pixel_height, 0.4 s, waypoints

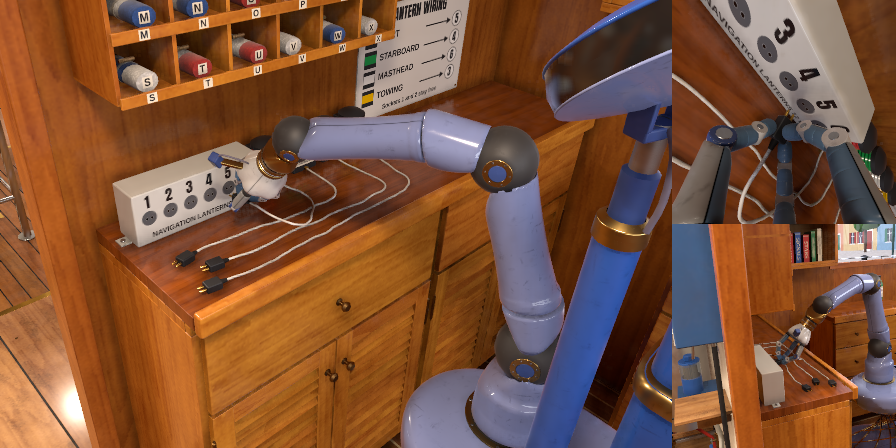R -154 623 1044, -42 74 53, 47 -32 82, 14, tips 0 -19 146, 7 3 141, -16 11 146. Base. Camera 691, 2 55 84, 100 -4 0

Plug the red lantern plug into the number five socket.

R242191066500510499486t500506497i504504502m504492497
